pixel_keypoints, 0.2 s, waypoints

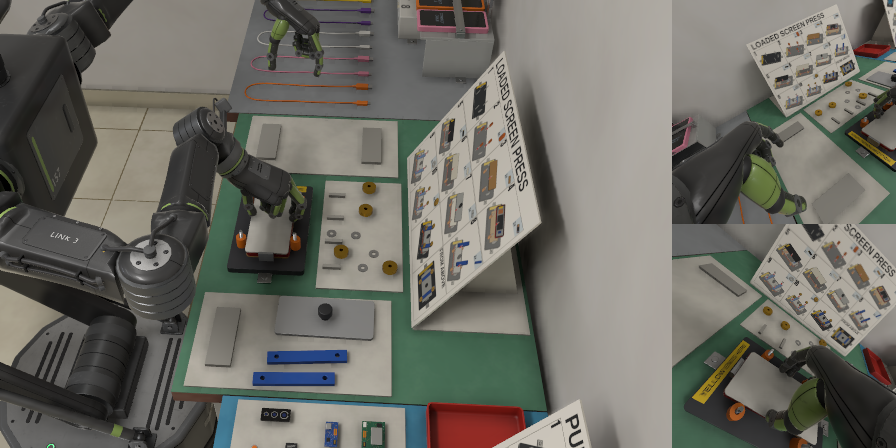R -117 -23 1252, -2 66 75, 100 5 -2, 58, tips 16 12 125, 23 84 126, 6 86 125, -10 43 57, -22 42 51. L -80 -312 1369, -9 88 47, -97 -18 17, 53, tips 16 1 124, 15 -92 124, 6 -43 75, -10 -40 66, -21 -39 60. Base. Camera 934, 1 -69 -73

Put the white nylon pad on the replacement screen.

R432408500410478500460482500t499489500i501508500m500506500r500498508l501498505 L463174500445263499474269501t500490492i501514483m500500500r500500500l500500500 B500500500
